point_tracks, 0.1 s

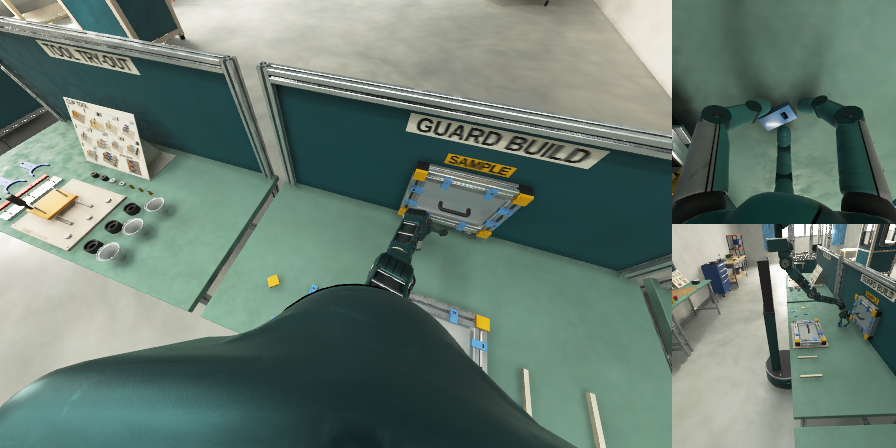R 304 70 929, -1 53 85, -77 54 -34, 38, tips 0 -27 152, 24 14 152, -23 14 152. Base. Camera 842, 0 -53 -85
0: (417.7, 224.6, 0.827)
1: (412.9, 235.9, 0.939)
2: (403.8, 243.8, 0.919)
3: (0.000, -0.027, 0.152)
4: (0.024, 0.014, 0.152)
5: (-0.023, 0.014, 0.152)
base: (0.000, 0.000, 0.000)

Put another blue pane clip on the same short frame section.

0: (417.7, 224.7, 0.827)
1: (413.0, 235.9, 0.939)
2: (403.9, 243.8, 0.920)
5: (-0.024, 0.013, 0.152)
